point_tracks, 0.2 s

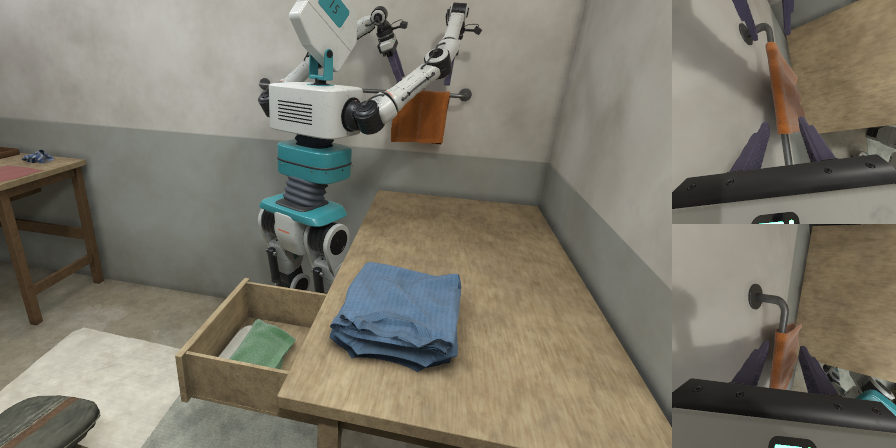R 465 -603 1764, 0 77 64, -24 62 -75, 56. L 275 -627 1806, 40 77 50, -24 62 -75, 54. Base. Camera 1432, 3 -92 -38
0: (451.5, 48.7, 1.688)
1: (447.0, 75.2, 1.793)
2: (446.2, 81.8, 1.736)
10: (389.9, 48.7, 1.745)
11: (398.2, 79.2, 1.778)
12: (400.5, 73.0, 1.833)
base: (0.000, 0.000, 0.000)

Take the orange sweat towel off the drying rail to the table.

0: (451.2, 52.3, 1.706)
1: (446.6, 78.7, 1.809)
2: (445.9, 85.0, 1.751)
10: (389.9, 52.6, 1.762)
11: (398.2, 82.7, 1.793)
12: (400.2, 76.7, 1.849)
